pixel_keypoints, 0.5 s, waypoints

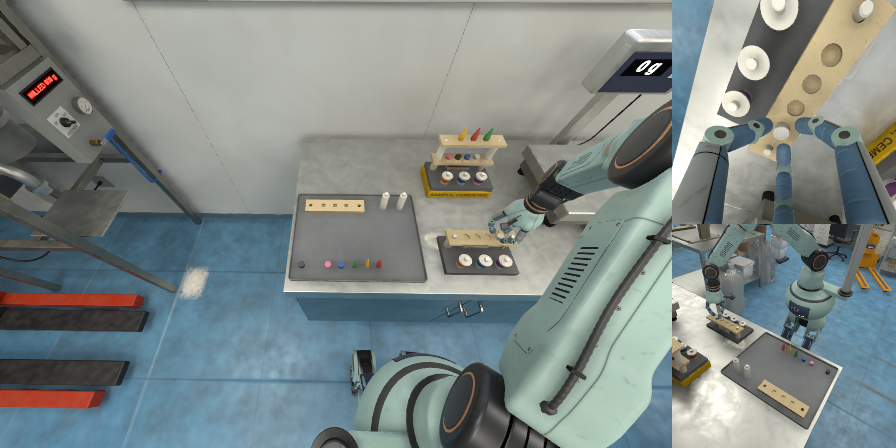R 533 30 770, 0 52 85, 1 -85 52, 30, tips 0 -23 147, 20 11 147, -20 11 146. Base. Camera 782, 0 -52 -86

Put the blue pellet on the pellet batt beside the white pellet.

R629488461614532462609507470t500500500i500500500m499501500 B500500500
